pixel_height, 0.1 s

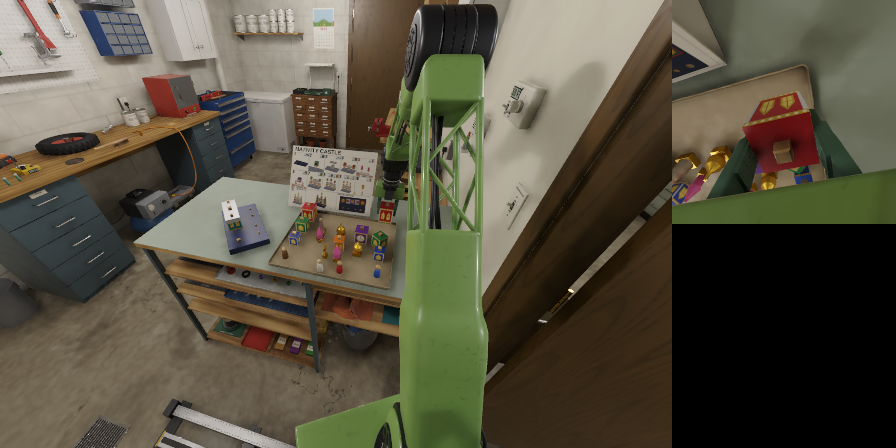R 214 594 839, 0 100 0, 97 0 -26, 55. Base. Head -14 38. Camera 691, 0 61 79, 100 0 0

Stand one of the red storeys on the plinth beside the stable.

R386207122500500500490 B500500500 E500500
